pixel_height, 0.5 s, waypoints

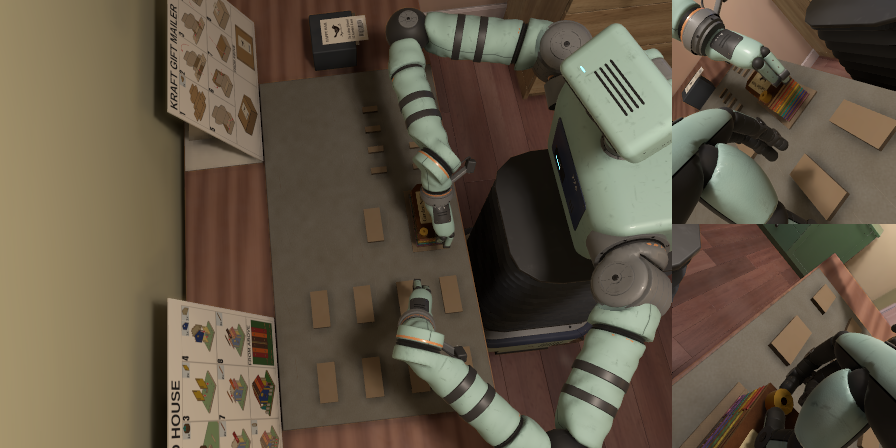R 170 1177 425, -2 99 10, 15 11 -98, 6, tips 14 25 90, 15 51 92, 6 37 57. L 112 1135 241, 0 100 0, -9 0 -100, 71, tips 13 2 104, 18 -81 105, 3 -81 105. Base. Camera 1248, -4 93 35, 100 5 0

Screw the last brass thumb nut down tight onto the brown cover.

R439230071500614500494t501505498i501493497m500500497 L418311114500502500501t500500500i500500500m500500500 B500500500
